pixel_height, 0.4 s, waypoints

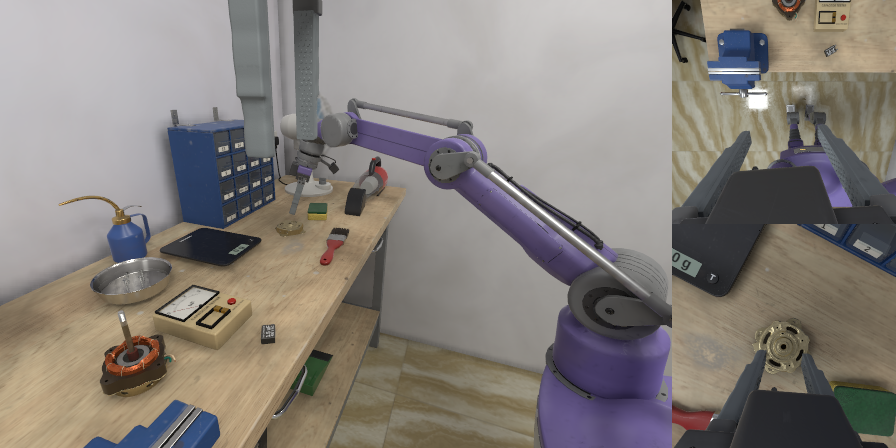R -124 336 943, -30 95 -1, -3 0 100, 42. L -38 31 264, 0 100 0, 26 0 97, 80. Camera 411, 1 38 92, 100 -1 0

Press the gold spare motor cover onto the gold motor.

R289220032500500500500 L286130381
